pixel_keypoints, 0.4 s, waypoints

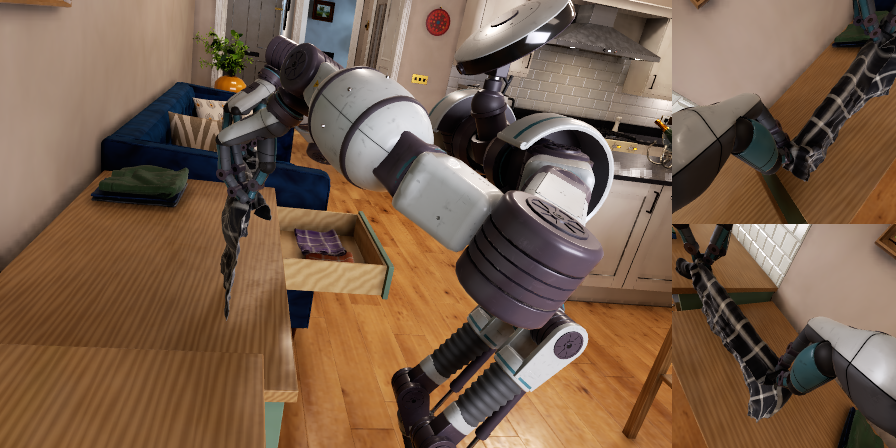R -225 -184 1212, -13 93 35, -77 13 -63, 0, tips 21 48 153, 30 64 155, 3 60 154. L -169 -58 911, -12 92 36, 96 20 -18, 0, tips 22 -48 151, 30 -62 155, 8 -54 151. Base. Camera 1436, 15 -92 -35

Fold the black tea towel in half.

R432326515436398515430400516t506537483i498474487m503490493 L441371518447467519437466520t504470486i498526488m499505497 B500500500
